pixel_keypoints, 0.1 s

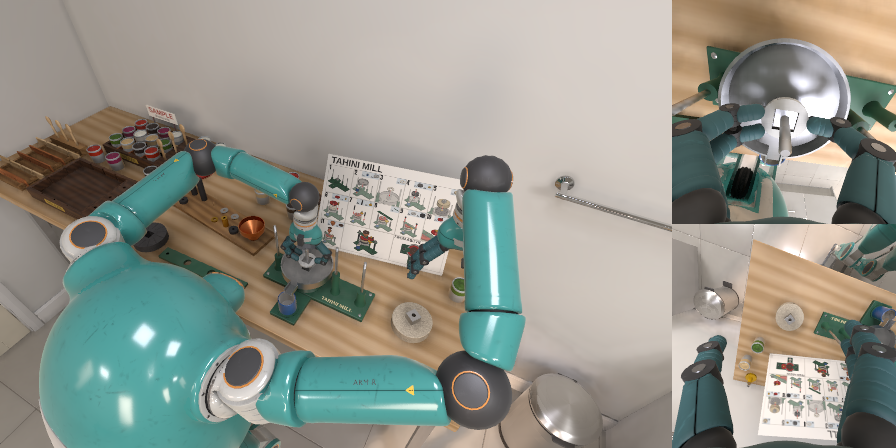R 224 96 732, -2 70 71, -99 -10 7, 126, tips 0 -75 146, 12 74 147, -12 74 147. L -82 101 1049, -3 71 71, 94 25 -21, 41, tips 0 31 130, 12 -27 131, -12 -27 131. Base. Camera 926, 3 -70 -71

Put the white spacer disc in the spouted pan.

L469511505478557506462550503t500495498i500503499m500504499 B500500500
